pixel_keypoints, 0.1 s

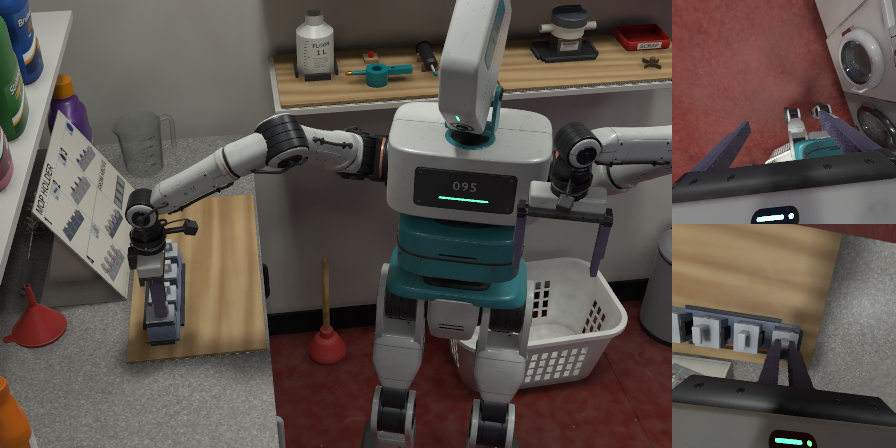R -365 176 1803, 1 79 61, 13 60 -79, 13. L 404 74 1592, 1 79 61, -98 -11 15, 128. Base. Camera 1312, -1 -79 -61

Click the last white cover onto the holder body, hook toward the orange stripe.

R318559501326620498325630504 L726480500 B500500500
